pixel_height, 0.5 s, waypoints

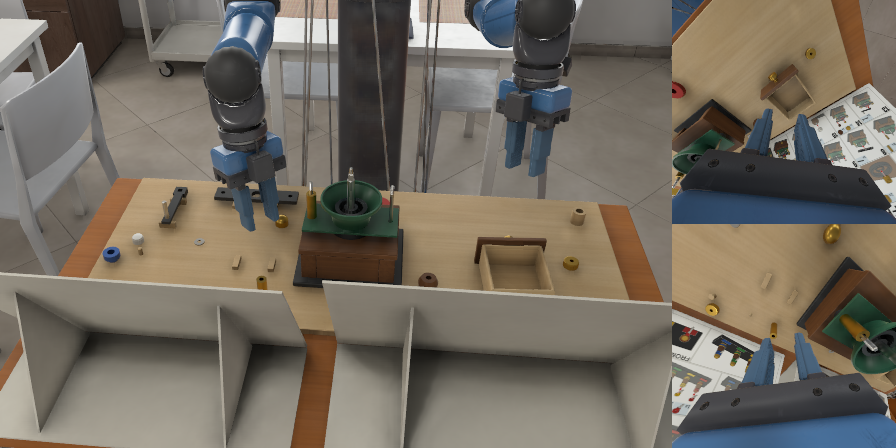R -119 642 818, 10 99 -13, 81 0 59, 31. L 284 578 865, 0 98 -20, 63 -16 -76, 33. Base. Camera 787, 0 63 78, 100 0 0

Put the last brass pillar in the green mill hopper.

R260267086496552499500 L524162210 B500500500
